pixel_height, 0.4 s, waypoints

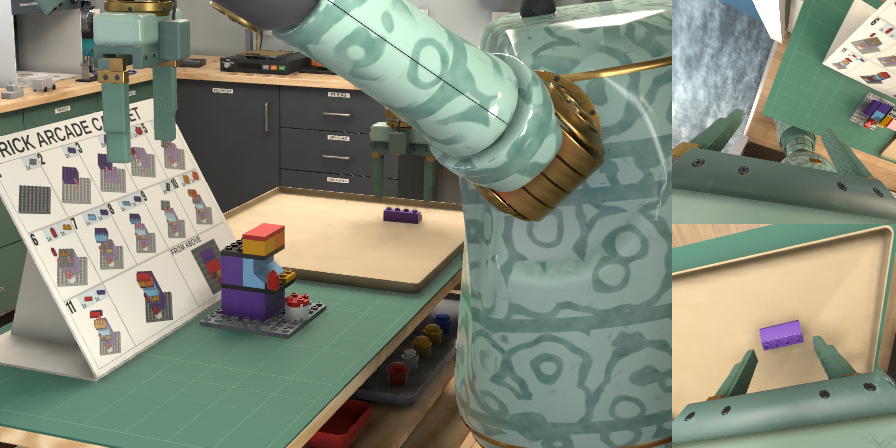R 124 443 1931, 1 100 -1, 95 -1 -32, 78. L -183 193 1063, 0 100 0, 20 0 98, 110. Base. Camera 499, 0 25 97, 100 -1 0

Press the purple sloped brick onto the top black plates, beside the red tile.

R402194052501500500500 L142137307 B500500500
